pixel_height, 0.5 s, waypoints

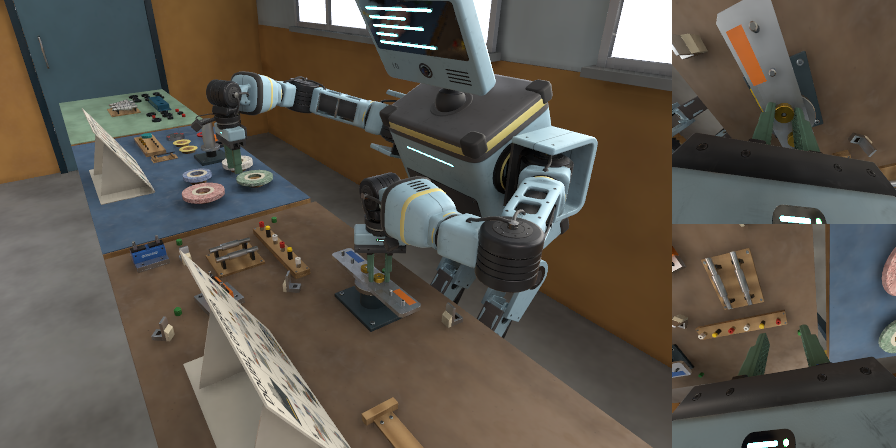R -308 471 1266, 0 100 1, -54 -1 84, 44. L 77 602 884, -1 100 0, -100 -1 6, 25. Base. Camera 701, -2 47 88, 100 3 0

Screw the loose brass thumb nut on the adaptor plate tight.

R234166230 L378275099498614500475 B500500500
